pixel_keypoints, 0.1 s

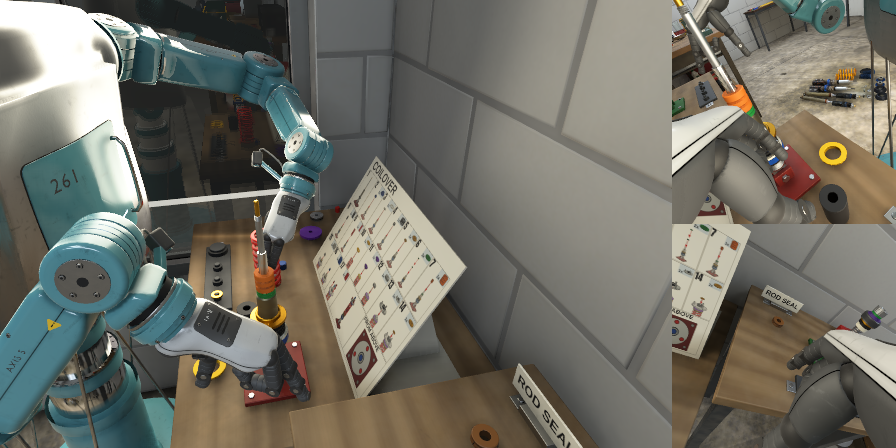R -94 183 492, 2 78 62, 99 8 -14, 72, tips 15 -12 123, 16 105 124, 6 44 74. L -133 72 791, -37 80 47, -2 -51 86, 34, tips 15 -13 125, 15 -81 125, 6 -43 75. Base. Camera 1329, 0 -86 -51

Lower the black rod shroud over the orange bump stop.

R398637500380733499453748501t500500500i500500500m500500500 L446502535427567528426594530t500500500i500500500m500500500 B500500500
